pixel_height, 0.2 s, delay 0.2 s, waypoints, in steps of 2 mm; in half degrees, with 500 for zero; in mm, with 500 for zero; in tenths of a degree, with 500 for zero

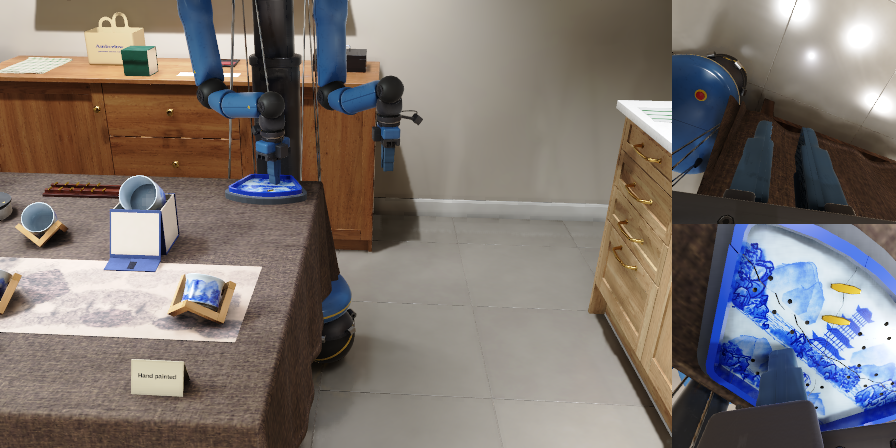R -179 701 1811, 0 100 -1, -66 0 -75, 0. L 152 656 1814, 0 100 -1, 13 0 -99, 22. Base. Camera 1515, 0 42 91, 100 0 0

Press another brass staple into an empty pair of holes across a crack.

R273179406501501500500 L386165429 B500500501
